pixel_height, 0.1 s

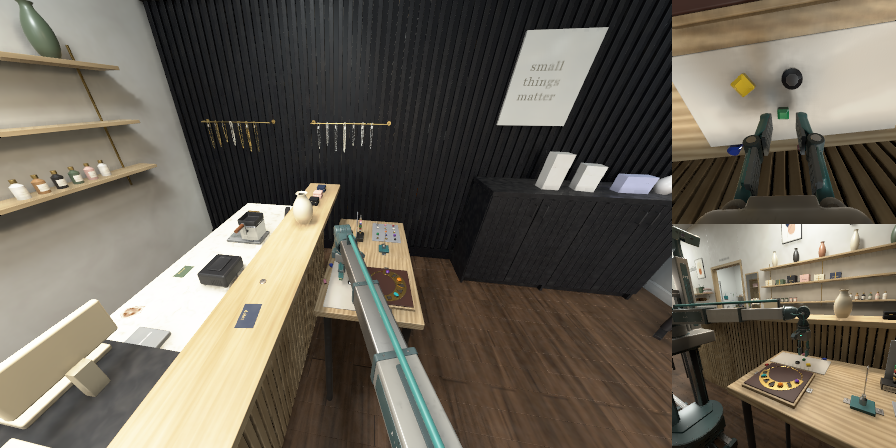R 30 742 842, 0 100 0, -25 0 -97, 29. Camera 795, 0 49 87, 100 0 0

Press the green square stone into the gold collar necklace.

R340271051500498500500
